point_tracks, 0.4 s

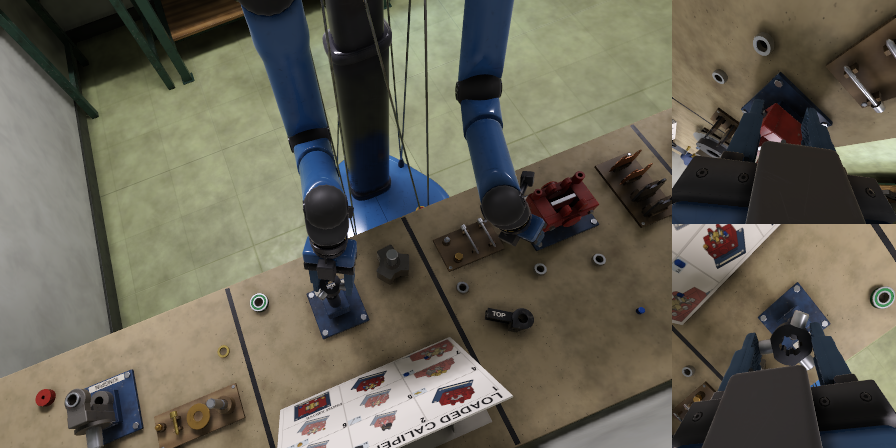R -5 125 910, 5 69 72, -98 -10 17, 56. L 430 21 1002, 54 24 80, -69 -41 59, 45. Base. Camera 1071, -11 -40 -91
0: (328.6, 245.9, 0.824)
1: (350.8, 286.4, 0.904)
2: (314.2, 281.9, 0.917)
10: (514.1, 218.8, 0.906)
11: (512.4, 226.3, 1.021)
12: (539.6, 238.5, 0.983)
base: (0.000, 0.000, 0.000)

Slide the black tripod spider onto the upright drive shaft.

0: (326.9, 248.7, 0.832)
1: (346.2, 288.6, 0.913)
2: (314.6, 284.4, 0.924)
10: (514.2, 218.6, 0.906)
11: (512.6, 226.1, 1.022)
12: (539.7, 238.3, 0.983)
